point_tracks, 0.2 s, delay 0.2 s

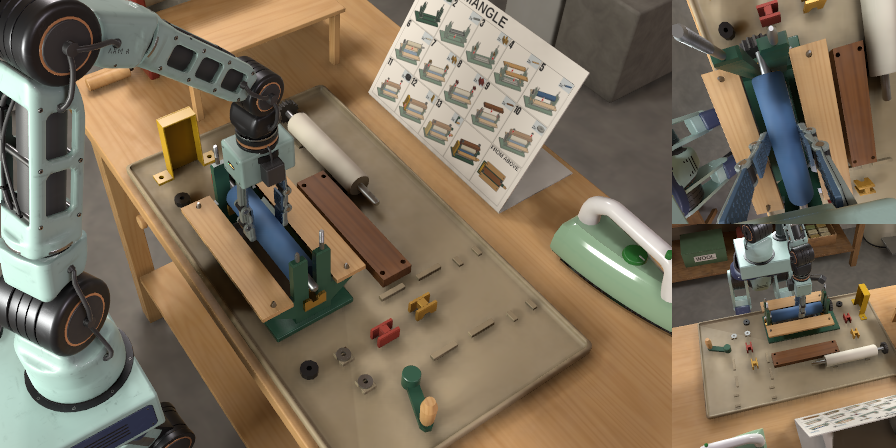R -117 -6 1328, 0 66 75, 83 -42 37, 47. Base. Camera 1112, 0 -66 -75
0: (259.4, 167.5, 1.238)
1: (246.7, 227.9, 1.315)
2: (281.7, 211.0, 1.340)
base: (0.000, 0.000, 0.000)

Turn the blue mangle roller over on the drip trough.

0: (259.9, 175.5, 1.251)
1: (250.1, 233.7, 1.330)
2: (279.9, 219.1, 1.352)
